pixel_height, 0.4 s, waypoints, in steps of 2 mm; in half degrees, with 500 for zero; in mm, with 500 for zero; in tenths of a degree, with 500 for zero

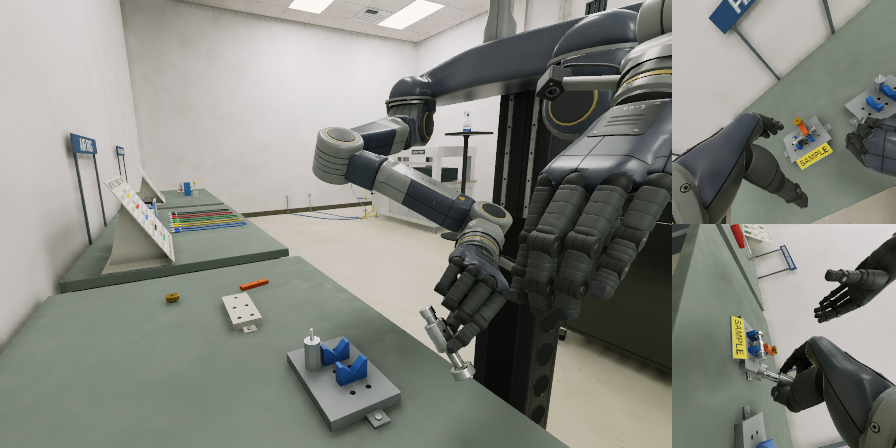R 134 223 361, -62 69 -37, 4 -45 -89, 12, tips 15 28 124, 15 65 125, 6 45 63, -10 43 56, -22 42 51. L 191 100 254, 0 100 0, 89 0 46, 96, tips 15 12 123, 21 -106 124, 4 -106 125, -13 -107 122, -28 -104 102. Base. Camera 1178, 0 21 98, 100 2 0

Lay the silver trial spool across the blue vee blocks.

R416325481484517473488t501516495i502486496m500500500r500500500l500500500 B500500500
